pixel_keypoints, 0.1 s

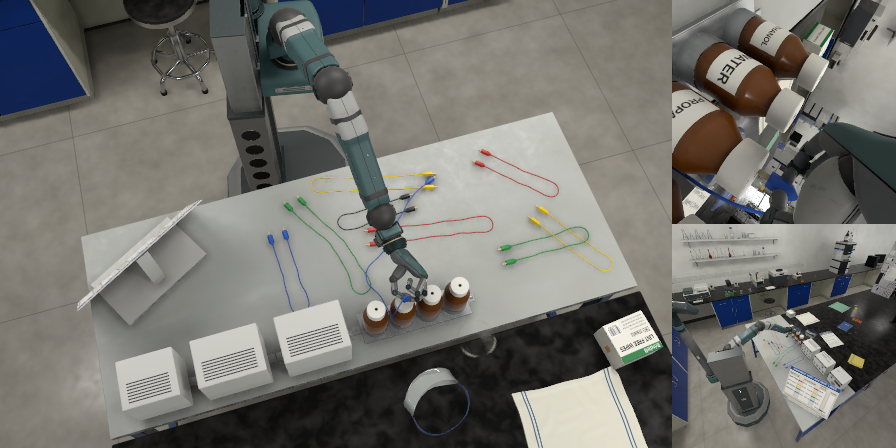R 183 204 1829, -23 97 -10, 97 22 -6, 2, tips 20 34 106, 18 57 107, 7 45 62. Base. Camera 1943, -3 -41 -91

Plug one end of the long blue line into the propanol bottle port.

R578550502565615502571617502t501508496i502491495m500500500 B500500500
